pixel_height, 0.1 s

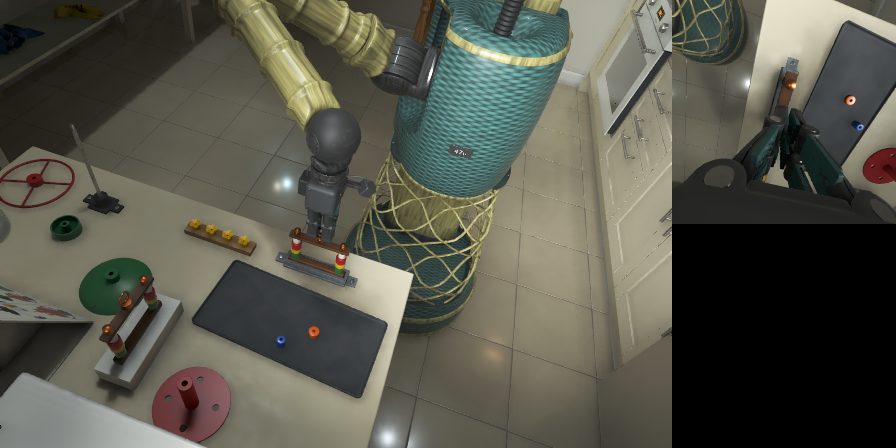R 46 672 569, 0 100 -1, -32 -1 -95, 3. Base. Camera 818, 8 75 66, 99 -11 0

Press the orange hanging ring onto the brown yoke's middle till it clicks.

R321227144501500500497 B500500500
